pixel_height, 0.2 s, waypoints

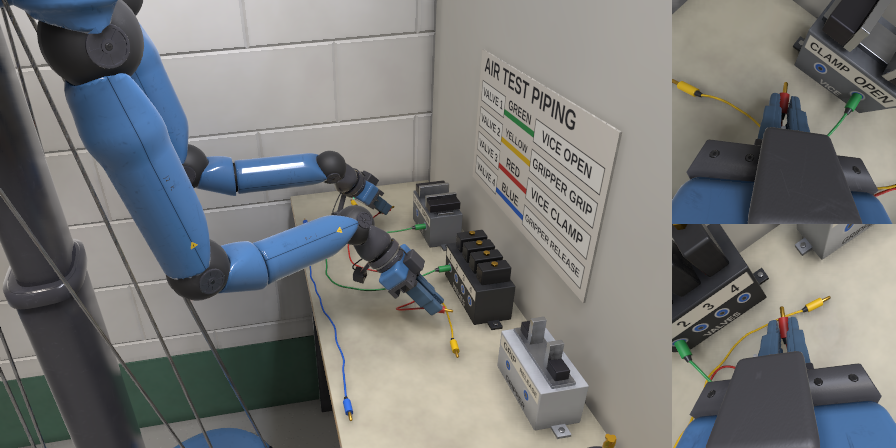R 156 706 881, 66 72 -19, -27 0 -96, 12. L 84 705 1281, 56 72 41, 59 0 -80, 12. Base. Camera 770, -3 51 86, 100 5 0

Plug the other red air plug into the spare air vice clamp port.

R430290061501472500488 L386207062500529500488 B500500500
